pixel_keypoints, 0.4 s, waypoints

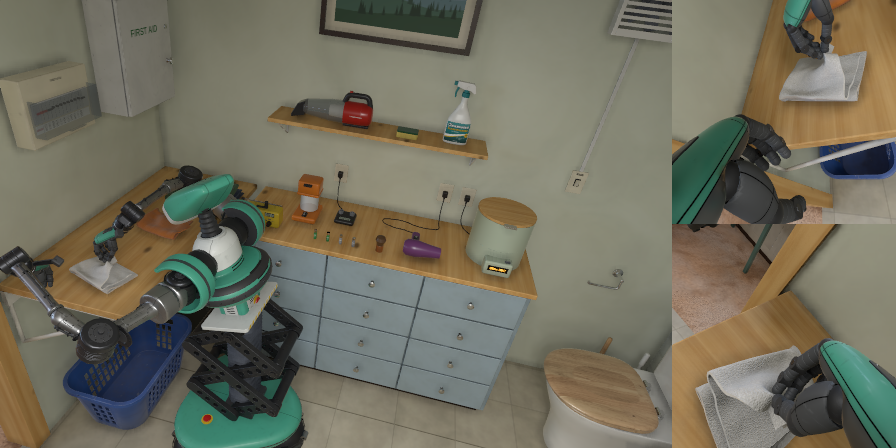R -835 127 1645, -11 85 51, -99 -5 -13, 0, tips 17 45 122, 21 58 125, 5 56 124, -13 53 122, -28 55 109. L -917 207 1415, -11 85 52, 26 53 -81, 44, tips 15 -18 125, 21 -76 125, 4 -76 125, -12 -77 121, -28 -78 109. Base. Camera 2011, 10 -85 -52

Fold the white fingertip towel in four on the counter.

R275512513281552513275551513t501512495i499488495m499498499r500500500l500500500 L202551500208604503213588497t500500500i500500500m500500500r500500500l500500500 B500500500
